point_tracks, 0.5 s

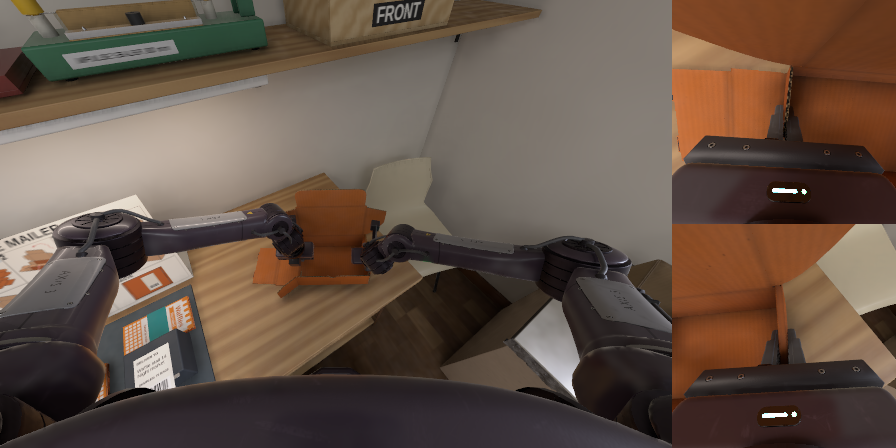R 101 103 763, -1 9 100, 100 -1 1, 10. L -124 119 785, 1 37 93, 100 -1 -1, 2. Base. Head 0 52. Camera 707, 0 -62 -78
0: (370.6, 254.9, 0.644)
1: (360.2, 253.2, 0.763)
2: (369.0, 253.1, 0.764)
10: (293.2, 247.9, 0.673)
11: (302.7, 257.0, 0.785)
12: (296.3, 257.1, 0.785)
base: (0.000, 0.000, 0.000)
head: (-0.001, 0.900)

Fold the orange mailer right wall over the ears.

0: (372.3, 254.2, 0.645)
1: (362.4, 252.7, 0.765)
2: (370.3, 252.6, 0.765)
10: (292.9, 250.1, 0.682)
11: (301.4, 259.1, 0.793)
12: (295.7, 259.1, 0.793)
